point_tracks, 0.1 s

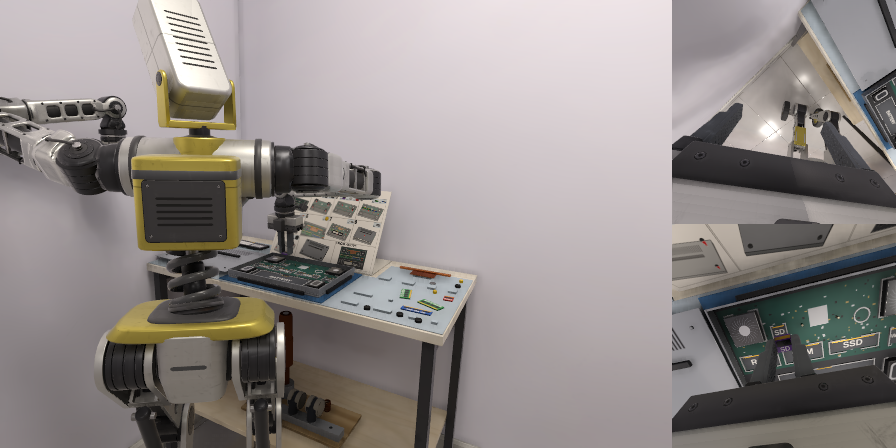R -167 87 1312, 0 97 25, 88 12 -45, 21. L -618 -112 1109, -3 98 20, 99 -1 15, 110. Base. Camera 427, 3 -98 -20
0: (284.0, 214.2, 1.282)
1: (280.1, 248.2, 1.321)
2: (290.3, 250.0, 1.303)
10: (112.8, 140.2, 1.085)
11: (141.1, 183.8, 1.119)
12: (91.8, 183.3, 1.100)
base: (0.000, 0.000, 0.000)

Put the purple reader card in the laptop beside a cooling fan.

0: (282.9, 218.4, 1.290)
1: (279.9, 252.2, 1.328)
2: (288.0, 253.8, 1.313)
10: (112.9, 140.2, 1.085)
11: (141.1, 183.7, 1.119)
12: (91.8, 183.3, 1.100)
